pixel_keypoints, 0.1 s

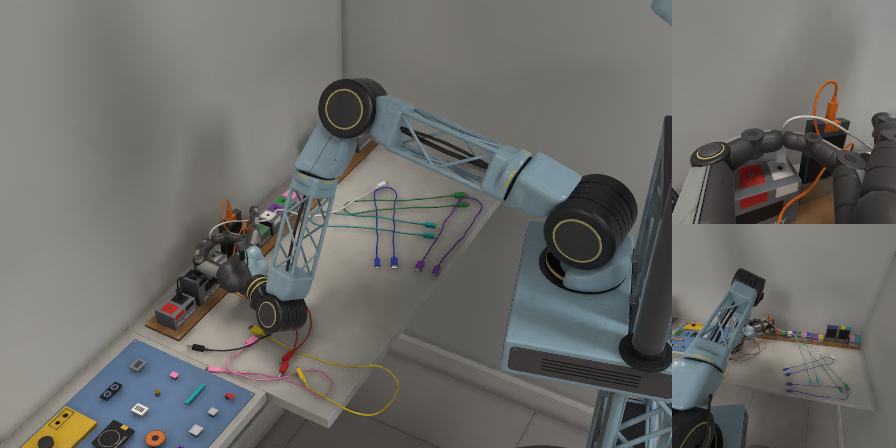R -283 36 2161, -61 -55 57, 79 -41 45, 0, tips 0 -12 158, 30 116 164, 0 8 161, -30 115 165. Base. Camera 2290, -2 -79 -61

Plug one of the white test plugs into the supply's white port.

R405569501373528501380522501t500505497i500499501m500491494r500501500 B500500500
